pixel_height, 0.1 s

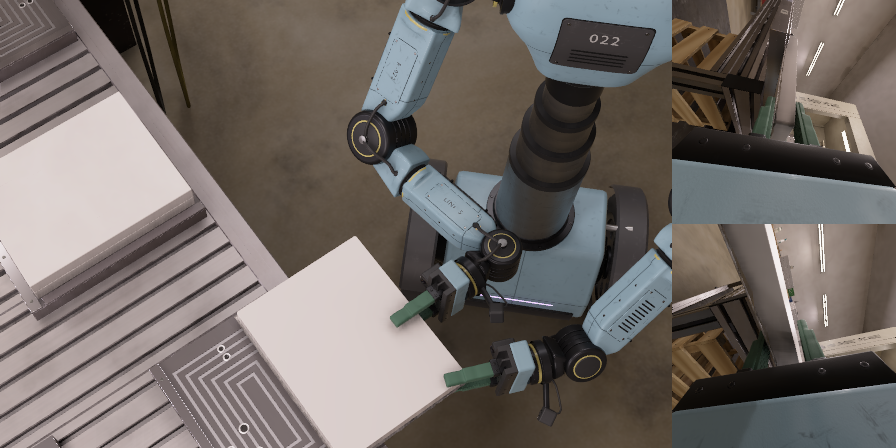R 84 1556 598, -82 -1 -58, 0 -100 2, 37. L 164 1556 501, -97 0 -23, 0 -100 0, 25. Camera 1568, -1 89 45, 100 1 0

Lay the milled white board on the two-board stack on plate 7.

R392337014500500500500 L451381014500500501475
